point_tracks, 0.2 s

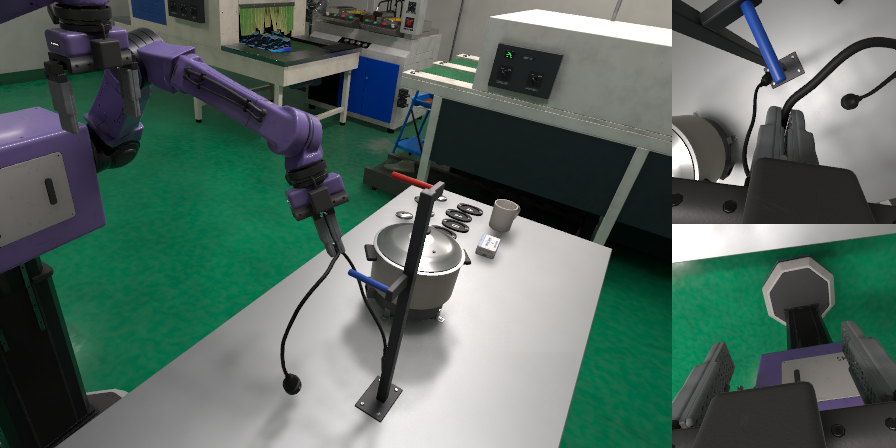R -356 -166 688, -9 85 52, -51 41 -76, 94. L -2 41 799, 32 91 27, -92 37 -15, 6. Camera 809, 9 -85 -52
0: (86.1, 29.7, 0.626)
1: (133.1, 106.2, 0.731)
2: (65.4, 123.2, 0.645)
10: (310.9, 182.8, 0.767)
11: (326.7, 249.0, 0.797)
12: (340.5, 243.3, 0.801)

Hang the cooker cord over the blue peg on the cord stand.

0: (86.2, 29.7, 0.626)
1: (133.1, 106.2, 0.731)
2: (65.4, 123.2, 0.645)
10: (313.8, 175.3, 0.748)
11: (332.2, 243.1, 0.775)
12: (343.1, 239.0, 0.776)
